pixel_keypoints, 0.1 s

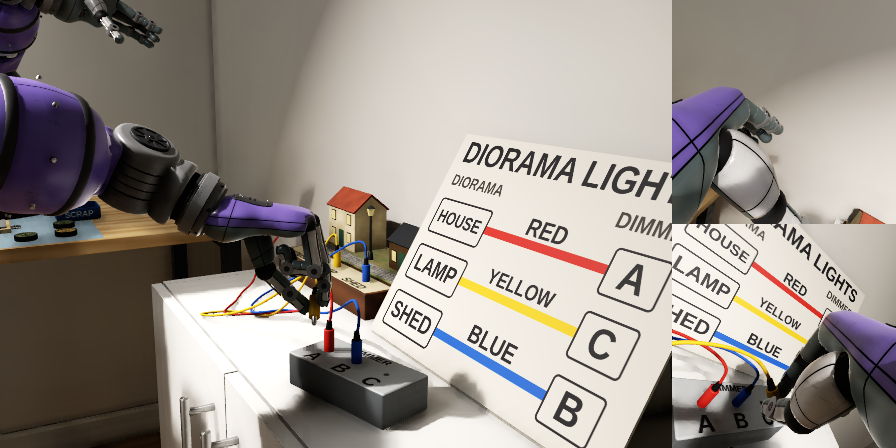R -25 79 746, 39 91 17, 92 -40 1, 0, tips 21 37 124, 16 57 125, 7 45 63, -10 43 56. L -351 -334 1256, 78 62 -3, -30 33 -89, 96, tips 15 12 123, 21 -106 124, 4 -106 125, -13 -107 122. Base. Camera 1159, 0 -98 -22

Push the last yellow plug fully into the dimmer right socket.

R434456469473614488492603485t498520492i503481492m500500500r500500500 L250155500 B500500500
